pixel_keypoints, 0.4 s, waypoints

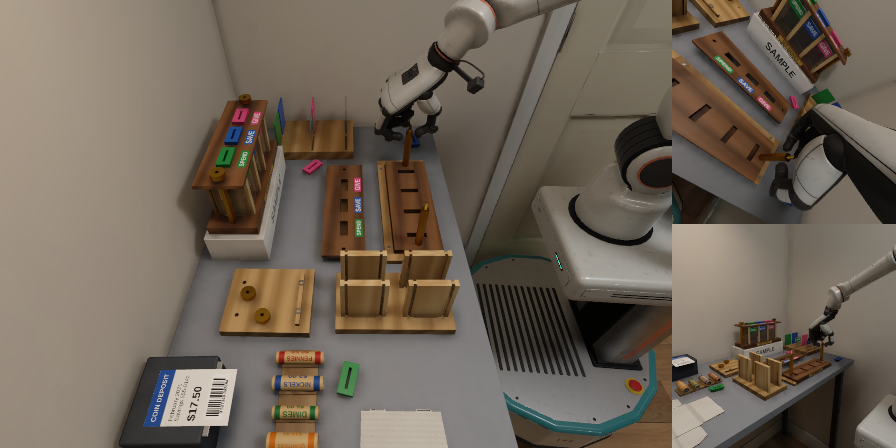R 175 -207 889, 23 49 84, -97 12 19, 12, tips 24 43 155, 25 91 156, 9 62 105, -14 57 94, -30 55 85. Base. Camera 620, -3 -68 -73

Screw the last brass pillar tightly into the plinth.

R574314493576366505565374494t500500500i500500500m500500500r500500500l500500500 B500500500
